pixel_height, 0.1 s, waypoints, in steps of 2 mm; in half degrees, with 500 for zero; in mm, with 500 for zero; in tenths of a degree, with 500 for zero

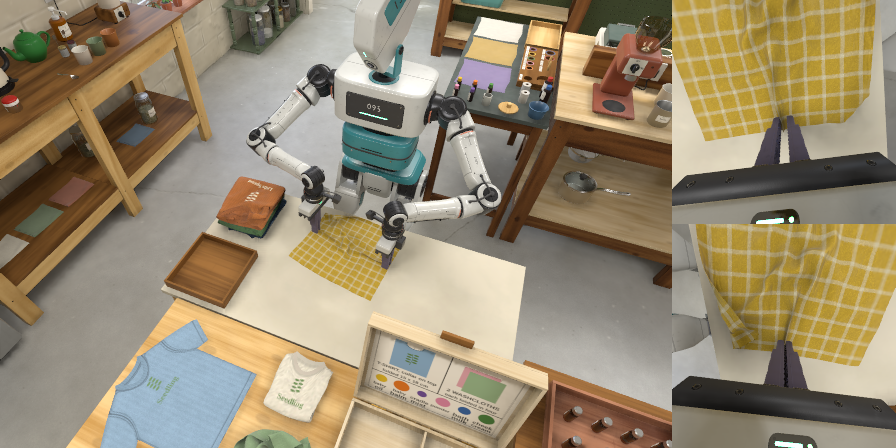R -74 1205 993, 0 100 0, -53 0 -85, 2. L 176 1205 838, -1 100 0, 50 0 87, 12. Base. Camera 2018, 0 76 64, 100 0 0

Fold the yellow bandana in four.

R315228406500501500503 L386263406501500501495 B500500500
